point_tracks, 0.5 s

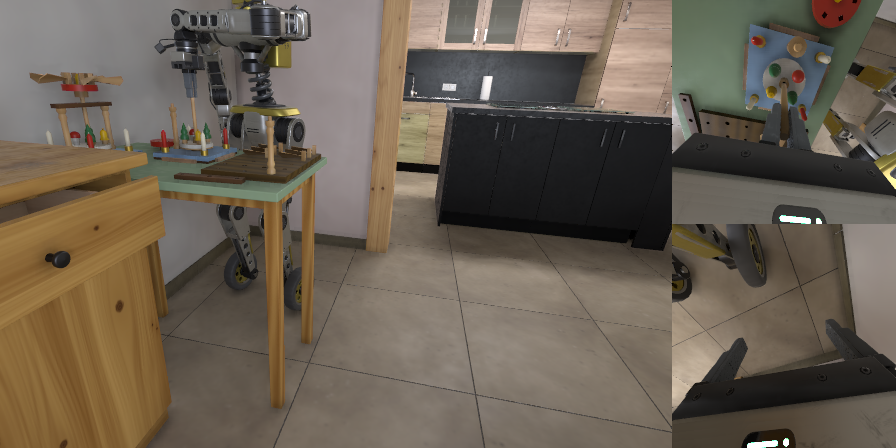R -525 -157 1928, 4 92 40, -91 -13 39, 110. L -471 -425 1192, -2 94 35, 22 -34 91, 10. Base. Camera 1032, 4 -93 -36
0: (232.2, 171.1, 1.880)
1: (245.6, 194.5, 1.903)
2: (225.8, 192.0, 1.953)
10: (186.4, 52.3, 1.150)
11: (193.5, 92.7, 1.206)
12: (188.1, 92.8, 1.178)
base: (0.000, 0.000, 0.000)

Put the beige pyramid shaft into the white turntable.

10: (186.7, 54.8, 1.151)
11: (192.7, 95.0, 1.203)
12: (189.1, 95.2, 1.185)
